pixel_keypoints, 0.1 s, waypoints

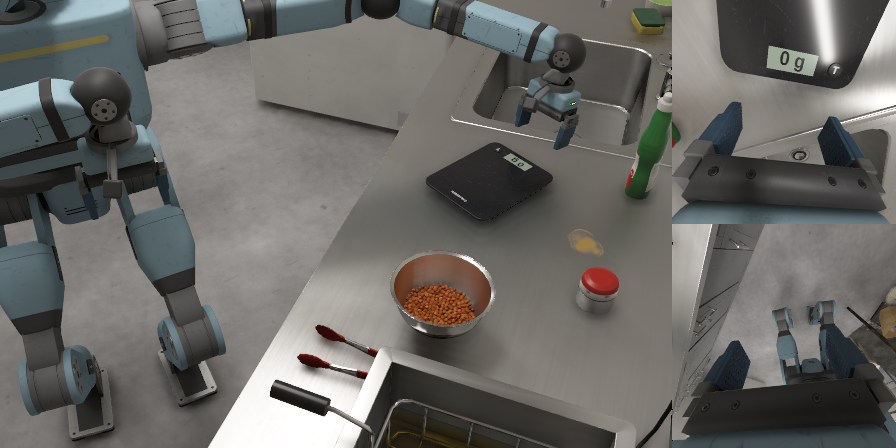R -309 -40 1092, 1 74 67, -92 26 -28, 94. L 431 -195 1537, -10 79 60, -62 -52 59, 94. Camera 956, -1 -74 -67

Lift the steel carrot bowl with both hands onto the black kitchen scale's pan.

R275358500 L716295507680354507722390507
